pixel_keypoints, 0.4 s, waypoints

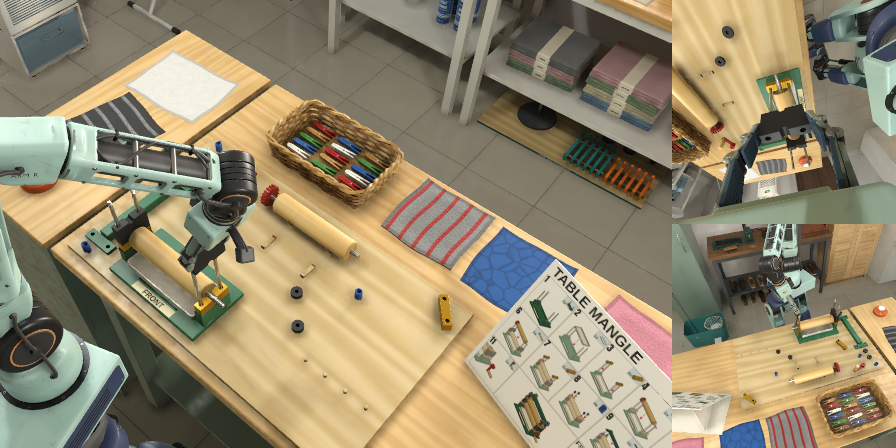R -233 43 1198, -31 38 87, -65 59 -48, 75. Base. Camera 1253, 3 -61 -79

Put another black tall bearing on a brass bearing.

R377493506384510504349553507 B500500500
